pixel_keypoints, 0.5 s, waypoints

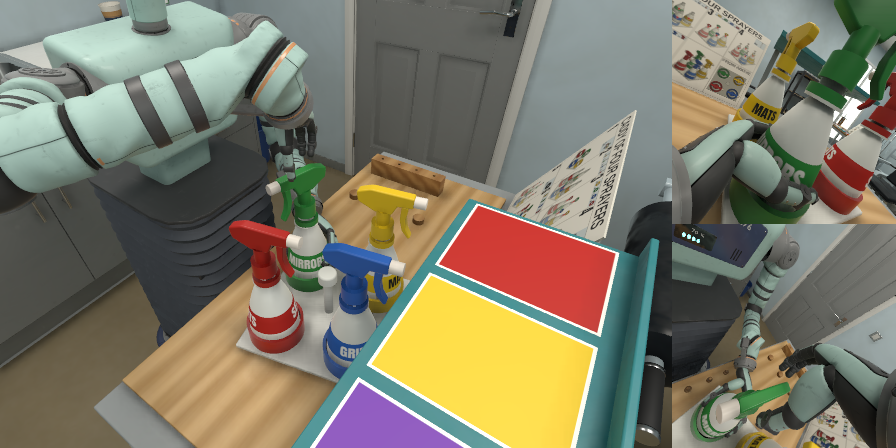R -57 -96 617, 2 76 65, 27 -63 73, 58, tips 12 4 104, 20 74 106, 6 74 105. L -55 65 747, -37 77 -51, -92 -24 31, 67, tips 18 -1 104, 23 -80 105, 6 -82 105. Base. Camera 607, -2 -76 -66

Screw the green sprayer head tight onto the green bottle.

R458321537452441553475417513t500514500i500489500m500488500 L494482504452546501487563508t497464496i496519501m499517499 B500500500
